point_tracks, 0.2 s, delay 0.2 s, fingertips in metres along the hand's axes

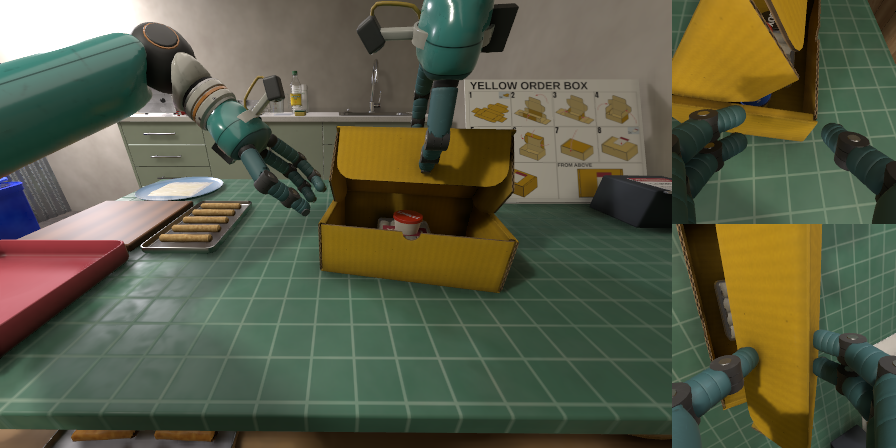R 111 -95 314, 8 64 76, 19 -76 62, 39, tips 0 -28 145, 12 28 146, -12 29 146. L -41 -39 352, 71 68 18, -13 39 -91, 56, tips 0 37 146, 12 -36 146, -12 -36 147. Base. Head 0 26. Camera 219, 0 -90 -43
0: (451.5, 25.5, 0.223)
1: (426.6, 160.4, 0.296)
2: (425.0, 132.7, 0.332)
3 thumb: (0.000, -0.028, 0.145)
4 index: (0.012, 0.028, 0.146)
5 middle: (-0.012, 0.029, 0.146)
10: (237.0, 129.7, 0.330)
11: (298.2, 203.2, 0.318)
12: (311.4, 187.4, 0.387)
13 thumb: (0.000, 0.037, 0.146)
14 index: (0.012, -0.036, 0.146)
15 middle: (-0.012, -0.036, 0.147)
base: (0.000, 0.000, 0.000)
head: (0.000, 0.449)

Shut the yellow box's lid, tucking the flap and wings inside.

0: (449.9, 36.7, 0.219)
1: (425.0, 163.6, 0.302)
2: (424.2, 140.9, 0.327)
3 thumb: (0.000, -0.024, 0.144)
4 index: (0.012, 0.024, 0.145)
5 middle: (-0.012, 0.026, 0.145)
10: (255.2, 134.5, 0.351)
11: (318.1, 198.9, 0.336)
12: (309.1, 202.2, 0.410)
head: (0.002, 0.448)
